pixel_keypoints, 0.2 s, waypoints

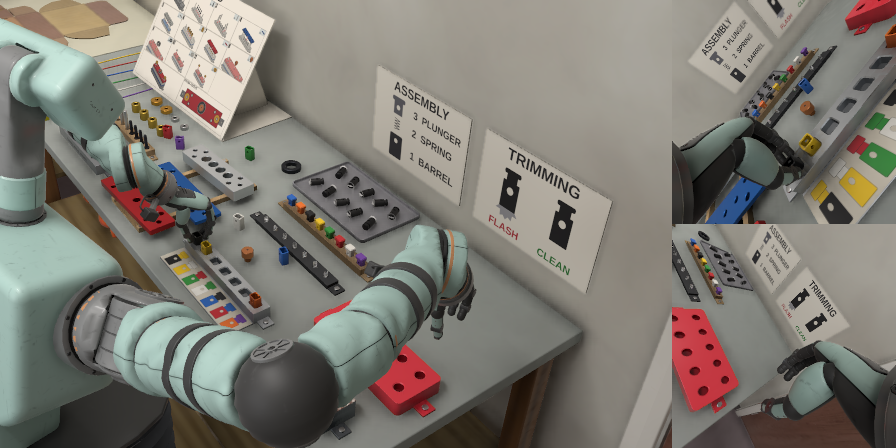R 153 133 1071, -2 80 59, 56 -48 67, 37, tips 13 14 105, 18 65 105, 3 64 106. L -259 21 1462, 0 79 61, -88 30 -38, 13, tips 13 -25 105, 18 -51 105, 3 -50 105. Base. Camera 934, 3 -80 -60

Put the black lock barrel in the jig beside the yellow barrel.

R619541500598661499620623501t500500500i500500501m500500500 L357421498351508495378495501t500510500i500488500m500486500 B500500500
